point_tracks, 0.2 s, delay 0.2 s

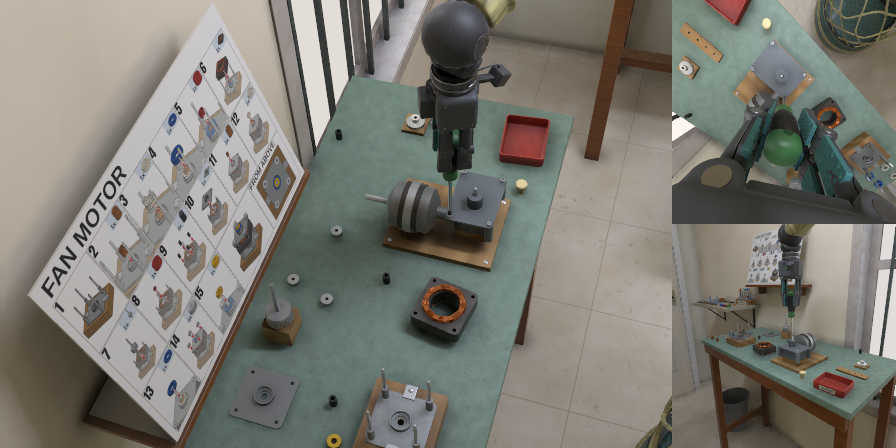R 174 -111 1349, 9 58 81, 10 80 -59, 31. Camera 1278, -9 -59 -80
0: (452.5, 93.3, 1.252)
1: (448.1, 136.5, 1.364)
2: (454.0, 161.9, 1.334)

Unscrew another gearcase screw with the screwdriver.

0: (451.4, 92.7, 1.256)
1: (439.1, 143.4, 1.361)
2: (461.4, 154.3, 1.344)
